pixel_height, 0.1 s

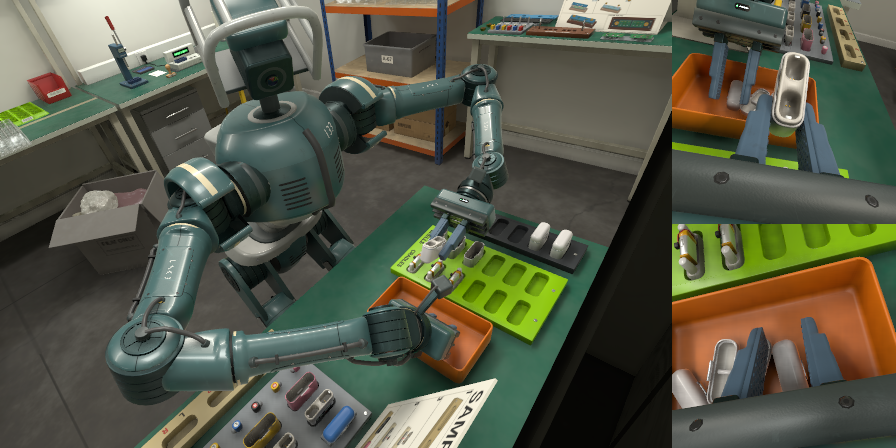R 99 607 415, 48 72 51, 73 0 -68, 30. L 114 527 527, -65 31 -69, -73 1 68, 21. Base. Camera 643, -10 63 77, 99 15 0

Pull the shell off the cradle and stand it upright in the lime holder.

R439324037 L436249116500500500479 B500500500
